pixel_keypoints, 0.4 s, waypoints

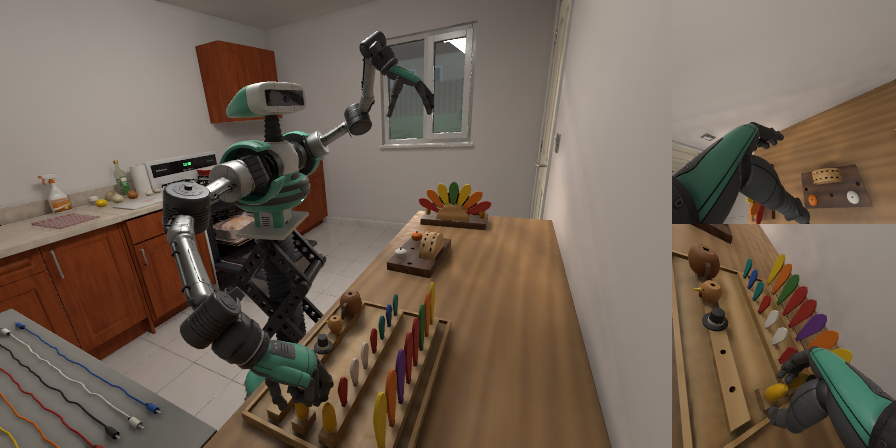R -62 298 534, 8 94 33, 98 -14 16, 41, tips 15 17 125, 24 74 126, 6 74 126, -10 41 66, -21 39 59. L 222 -340 947, 8 94 33, -97 -1 25, 96, tips 15 12 123, 21 -106 124, 4 -106 125, -13 -107 122, -28 -104 102. Base. Camera 1402, -8 -94 -33

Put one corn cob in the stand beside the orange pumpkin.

R454674501450764504476755499t500508500i500491500m500490500r500500500l500500499 L571267500552334500591329500 B500500500
